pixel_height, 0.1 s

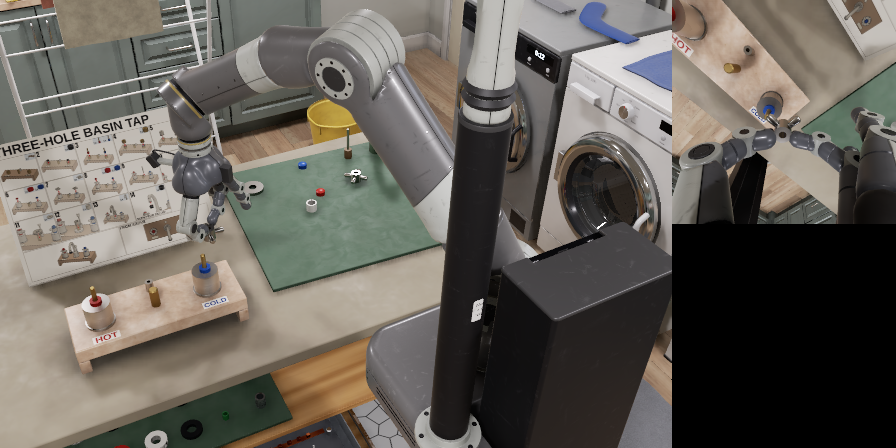R -258 861 1111, 0 100 0, 36 0 93, 16, tips 0 -22 159, 30 96 176, 0 17 160, -30 99 175. Base. Camera 1054, -1 61 79, 100 2 0

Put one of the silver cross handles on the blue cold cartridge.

R203232197499499499486t500511494i500500500m500483490 B500500500
